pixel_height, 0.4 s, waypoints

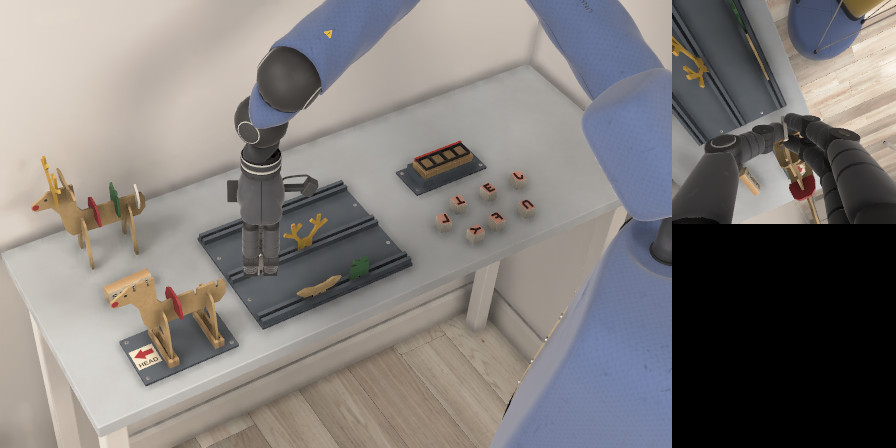R -52 1277 1208, 0 100 -9, 7 -9 -99, 0, tips 0 -11 176, 15 9 178, -15 9 178. Camera 1416, 4 70 71, 100 -5 0

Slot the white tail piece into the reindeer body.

R238256156498560500500t500524487i500481491m500481491
